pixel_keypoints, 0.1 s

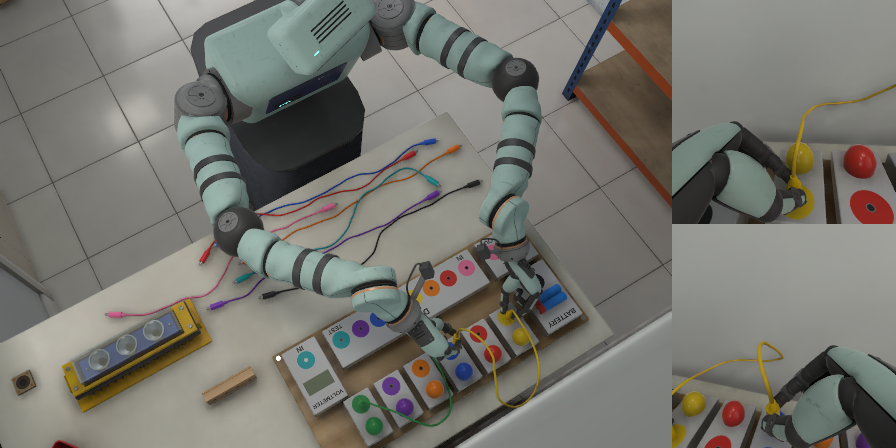R 210 201 1206, 60 10 79, 34 86 -37, 2, tips 12 28 104, 13 49 105, 6 37 55. L 333 168 1309, -30 81 51, -87 -45 21, 0, tips 12 -30 104, 13 -48 104, 5 -37 53. Base. Camera 2180, -1 -39 -92

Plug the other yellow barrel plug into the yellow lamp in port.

R580667502612657501617670503t500505499i500494498m500500500 L700558500668628500676633501t500485495i503513495m500500501 B500500500
